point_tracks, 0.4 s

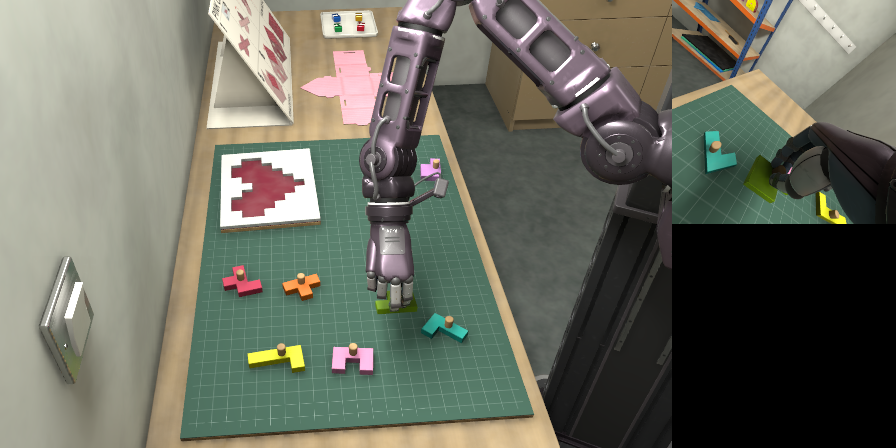R 89 107 930, 1 75 66, 3 66 -75, 5, tips 13 30 104, 21 47 105, 5 48 106, -8 35 52, -18 34 47. Base. Camera 788, -1 -74 -67
0: (401.1, 235.5, 0.850)
1: (395.4, 290.1, 0.939)
2: (397.1, 302.8, 0.920)
3: (0.013, 0.030, 0.104)
4: (0.021, 0.047, 0.105)
5: (0.005, 0.048, 0.106)
6: (-0.008, 0.035, 0.052)
7: (-0.018, 0.034, 0.047)
base: (0.000, 0.000, 0.000)

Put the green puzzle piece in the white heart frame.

0: (372.9, 214.2, 0.882)
1: (373.0, 269.8, 0.969)
2: (367.5, 278.5, 0.956)
3: (0.014, 0.034, 0.103)
4: (0.020, 0.045, 0.105)
5: (0.005, 0.046, 0.105)
base: (0.000, 0.000, 0.001)
